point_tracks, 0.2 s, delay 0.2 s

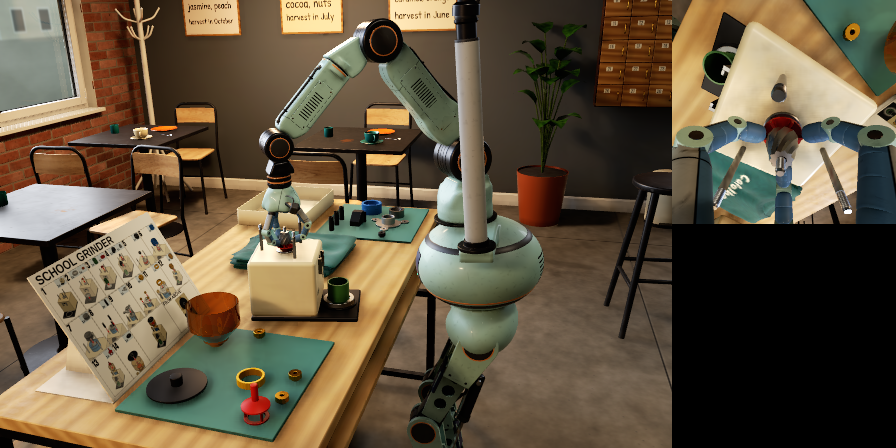R -131 46 1579, 5 94 34, -100 2 9, 42, tips 0 -29 133, 25 14 133, -26 15 133. Base. Camera 738, -3 -94 -33
0: (279.7, 196.0, 1.538)
1: (295.6, 240.7, 1.576)
2: (271.3, 241.2, 1.581)
3: (0.000, -0.029, 0.133)
4: (0.025, 0.014, 0.133)
5: (-0.026, 0.015, 0.133)
base: (0.000, 0.000, 0.000)

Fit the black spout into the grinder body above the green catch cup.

0: (278.7, 181.5, 1.526)
1: (294.7, 227.0, 1.564)
2: (270.5, 227.5, 1.569)
5: (-0.025, 0.014, 0.133)
